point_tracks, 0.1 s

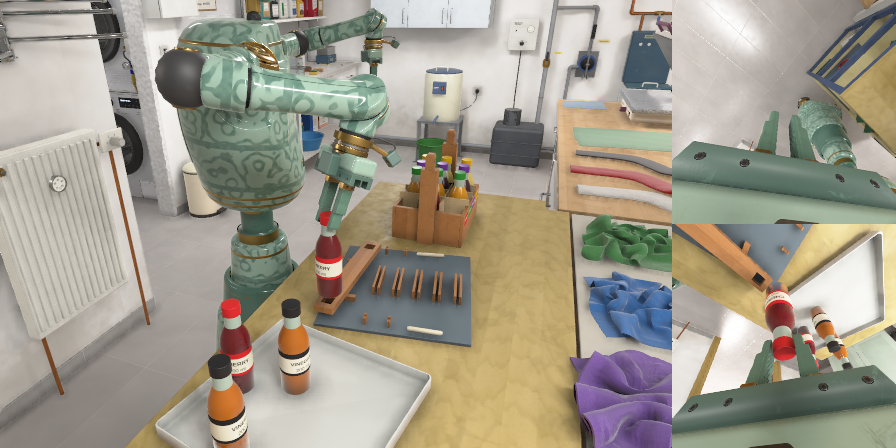R -13 -9 848, -30 93 20, 55 34 -76, 28. L 138 -525 1790, 2 91 42, 9 42 -90, 16. Base. Camera 1440, -2 -91 -42
0: (348.1, 152.3, 0.824)
1: (320.2, 213.5, 0.866)
2: (334.9, 222.5, 0.830)
10: (372.7, 47.7, 1.739)
11: (373.0, 82.7, 1.773)
12: (371.4, 81.2, 1.806)
base: (0.000, 0.000, 0.000)

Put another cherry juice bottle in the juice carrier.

0: (369.3, 139.8, 0.857)
1: (346.7, 202.2, 0.887)
2: (353.6, 205.4, 0.872)
10: (372.6, 47.7, 1.740)
11: (373.0, 82.6, 1.773)
12: (371.4, 81.2, 1.806)
